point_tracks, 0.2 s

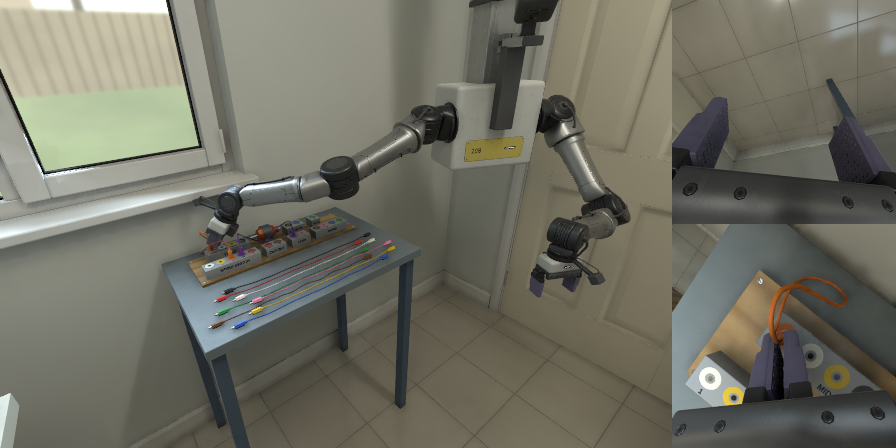R -392 57 1080, -49 76 43, 12 -43 89, 5. L 616 181 954, 5 90 43, -99 11 -12, 94. Base. Camera 1371, -5 -90 -43
0: (226.2, 211.8, 1.028)
1: (211.4, 242.5, 1.069)
2: (214.9, 238.7, 1.091)
10: (561.6, 250.1, 0.903)
11: (533.1, 289.3, 0.948)
12: (569.6, 283.9, 0.961)
base: (0.000, 0.000, 0.000)

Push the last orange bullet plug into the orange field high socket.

0: (228.2, 215.8, 1.033)
1: (214.1, 246.0, 1.075)
2: (216.8, 243.0, 1.093)
10: (562.2, 250.0, 0.903)
11: (533.7, 289.2, 0.948)
12: (570.2, 283.8, 0.962)
base: (0.000, 0.000, 0.001)
